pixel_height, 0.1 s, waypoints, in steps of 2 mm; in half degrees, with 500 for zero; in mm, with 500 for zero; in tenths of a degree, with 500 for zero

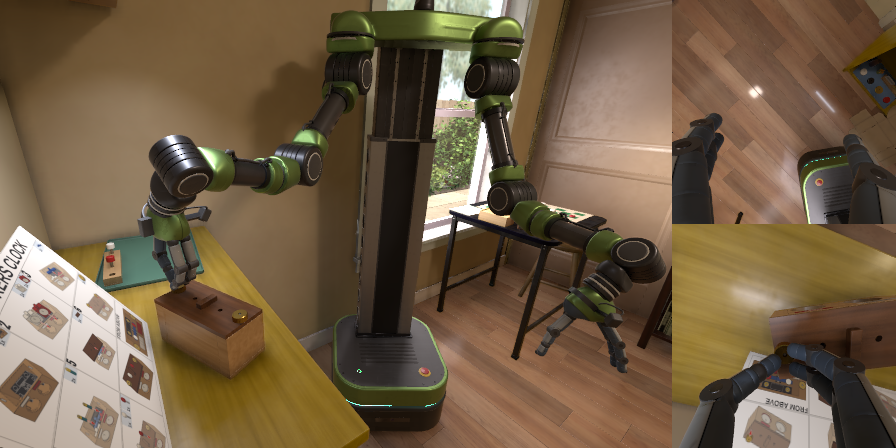R -300 318 541, 0 100 0, 84 0 -54, 7, tips 0 -12 144, 12 12 145, -12 12 145. L 548 492 553, -5 97 -22, -97 0 24, 126, tips 0 75 145, 12 -74 147, -12 -74 147. Base. Camera 1258, 1 34 94, 100 -3 0

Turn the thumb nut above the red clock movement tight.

R175276471500385500506t500496502i500503502m500503501 L578355383500500500500 B500500500
